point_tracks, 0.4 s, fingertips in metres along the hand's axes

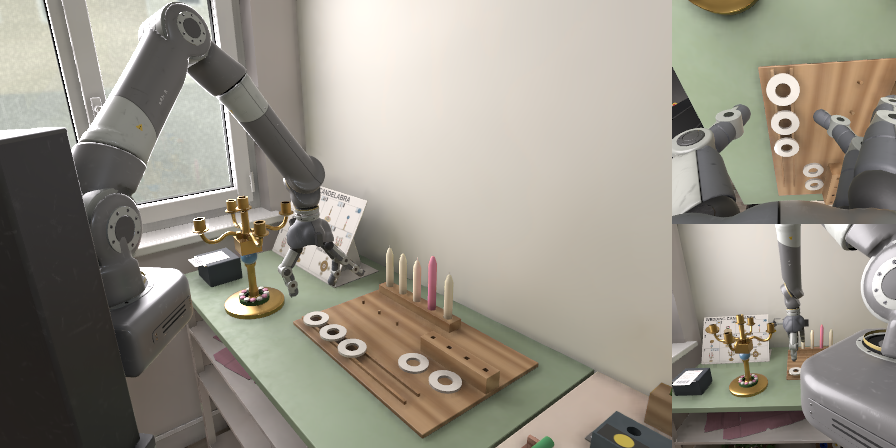R -57 150 1159, 7 94 32, 89 -21 41, 84, tips 0 -57 176, 30 119 162, 0 50 178, -30 121 160. Base. Camera 1405, -5 -94 -33
0: (308.7, 237.8, 1.120)
1: (294.0, 287.0, 1.137)
2: (330.8, 276.5, 1.180)
3 thumb: (0.000, -0.057, 0.176)
4 index: (0.030, 0.119, 0.162)
5 middle: (0.000, 0.050, 0.178)
6 ring: (-0.030, 0.121, 0.160)
base: (0.000, 0.000, 0.000)

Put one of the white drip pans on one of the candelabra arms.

0: (309.7, 259.9, 1.140)
1: (295.8, 307.7, 1.158)
2: (331.4, 296.5, 1.200)
3 thumb: (0.000, -0.054, 0.176)
4 index: (0.030, 0.125, 0.157)
5 middle: (0.000, 0.052, 0.178)
6 ring: (-0.030, 0.125, 0.157)
